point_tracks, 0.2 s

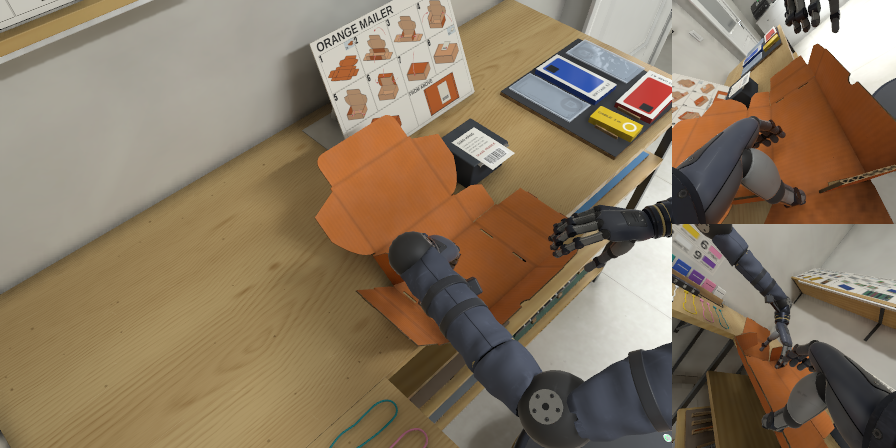R 436 62 1128, -62 56 56, -78 -34 -53, 84, tips 15 -3 124, 21 97 125, 4 96 125, -13 97 121, -28 98 106. L 188 107 1162, -1 61 79, -57 64 -51, 84, tips 15 3 124, 21 -96 125, 4 -96 125, -12 -97 122, -28 -97 106. Base. Camera 1855, 0 -65 -76
0: (632.8, 220.2, 1.061)
1: (590.6, 265.6, 1.156)
2: (557.5, 248.1, 1.101)
3: (0.015, -0.003, 0.124)
4: (0.021, 0.097, 0.125)
5: (0.004, 0.096, 0.125)
6: (-0.013, 0.097, 0.121)
7: (-0.028, 0.098, 0.106)
10: (444.8, 242.3, 1.067)
11: (421.2, 299.6, 1.136)
12: (448.5, 261.3, 1.189)
13: (0.015, 0.003, 0.124)
14: (0.021, -0.096, 0.125)
15: (0.004, -0.096, 0.125)
16: (-0.012, -0.097, 0.122)
17: (-0.028, -0.097, 0.106)
base: (0.000, 0.000, 0.000)

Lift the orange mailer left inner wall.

0: (632.7, 220.4, 1.061)
1: (590.6, 265.8, 1.155)
2: (557.5, 248.3, 1.101)
6: (-0.013, 0.097, 0.122)
7: (-0.027, 0.098, 0.106)
10: (441.0, 251.3, 1.090)
11: (419.8, 308.3, 1.156)
12: (446.6, 270.1, 1.210)
15: (0.004, -0.097, 0.125)
16: (-0.012, -0.096, 0.122)
